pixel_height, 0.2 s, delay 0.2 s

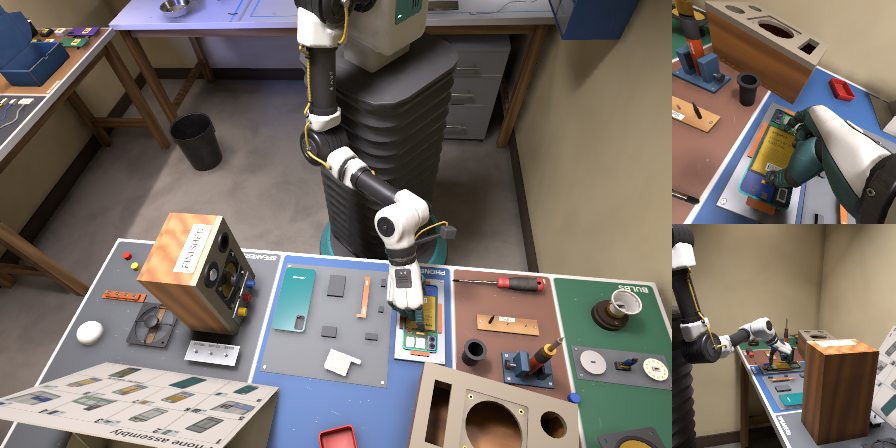R 120 832 354, 29 96 -5, -16 0 -99, 49, tips 15 3 124, 15 91 125, 6 43 74, -10 40 66, -22 40 59. Base. Camera 867, -7 81 59, 100 9 0

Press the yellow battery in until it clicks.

R420319042494501504501t500500500i500500500m500500499r500500500l500500501 B500500500
